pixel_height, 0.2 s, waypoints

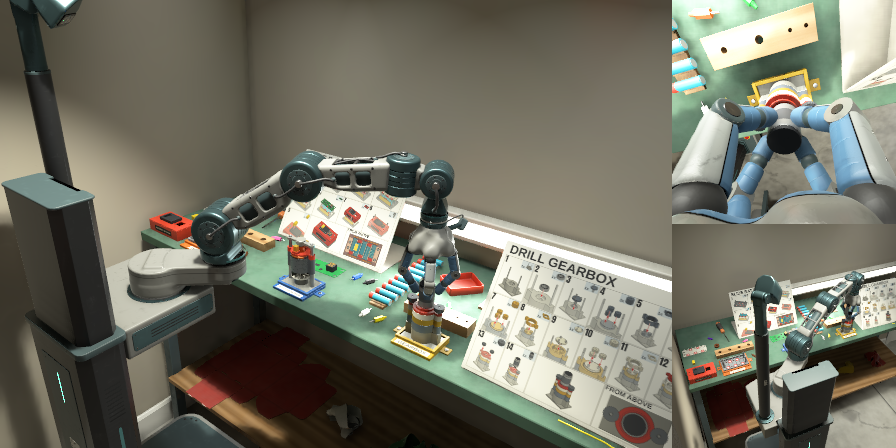R 220 641 1074, 1 100 0, -15 0 -99, 30, tips 0 -23 157, 23 0 157, 0 26 157, -26 0 157. Base. Camera 791, 1 41 91, 100 -1 0

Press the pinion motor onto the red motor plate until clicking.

R427286151500500501485t500523488i466502479m498463477r536502479
